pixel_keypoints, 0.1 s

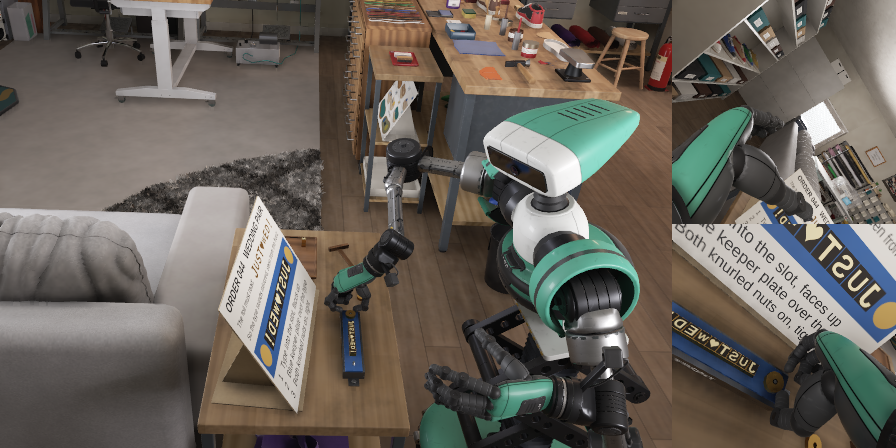R 27 216 1529, -4 84 54, -100 -3 -4, 13, tips 14 26 107, 18 65 107, 6 44 74, -10 41 66, -21 39 60. L 183 192 928, -70 -50 50, 70 -36 62, 96, tips 15 12 123, 21 -106 124, 4 -106 125, -13 -107 122, -28 -104 102. Base. Camera 1029, 6 -84 -54

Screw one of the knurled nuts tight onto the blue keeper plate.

R513578490515636491504636491t503502499i500501501m500500500l500500500 L690771500 B500500500
